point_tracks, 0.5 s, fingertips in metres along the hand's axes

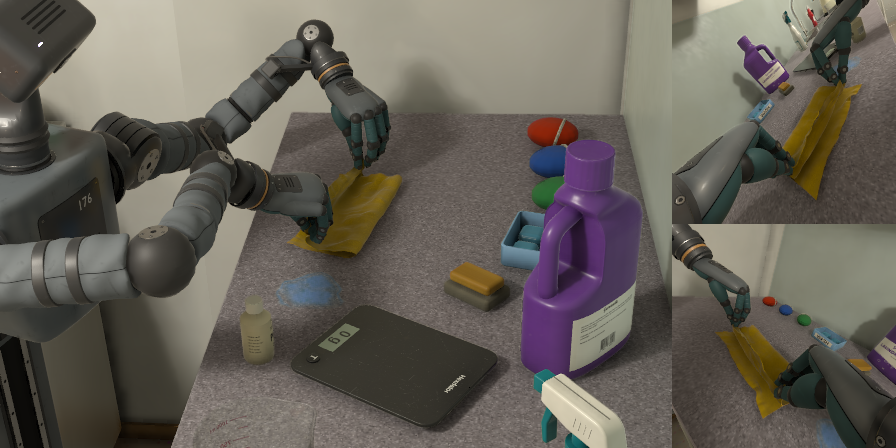R -41 -2 1676, 16 58 80, 93 -35 7, 0, tips 15 42 126, 21 54 127, 3 49 127, -13 47 122, -28 49 109. L 40 -105 1838, 18 94 31, -51 -18 84, 0, tips 13 -41 126, 22 -49 125, 4 -49 126, -13 -47 121, -28 -49 110. Camera 879, -5 -86 -50
0: (292.3, 171.8, 1.580)
1: (301.1, 223.9, 1.675)
2: (313.6, 219.2, 1.677)
3 thumb: (0.015, 0.042, 0.126)
4 index: (0.021, 0.054, 0.127)
5 middle: (0.003, 0.049, 0.127)
6 ring: (-0.013, 0.047, 0.122)
7 little: (-0.028, 0.049, 0.109)
10: (346.7, 88.1, 1.802)
11: (356.1, 158.4, 1.847)
12: (362.6, 160.0, 1.830)
13 thumb: (0.013, -0.041, 0.126)
14 index: (0.022, -0.049, 0.125)
15 middle: (0.004, -0.049, 0.126)
16 ring: (-0.013, -0.047, 0.121)
17 little: (-0.028, -0.049, 0.110)

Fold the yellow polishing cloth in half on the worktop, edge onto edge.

0: (282.0, 179.6, 1.594)
1: (291.1, 231.5, 1.688)
2: (303.5, 226.8, 1.690)
3 thumb: (0.017, 0.060, 0.120)
4 index: (0.021, 0.042, 0.123)
5 middle: (0.004, 0.043, 0.124)
10: (332.5, 98.2, 1.824)
11: (341.5, 167.6, 1.869)
12: (347.3, 169.4, 1.852)
13 thumb: (0.016, -0.063, 0.119)
14 index: (0.021, -0.040, 0.121)
15 middle: (0.005, -0.043, 0.124)
16 ring: (-0.013, -0.048, 0.122)
17 little: (-0.028, -0.050, 0.110)
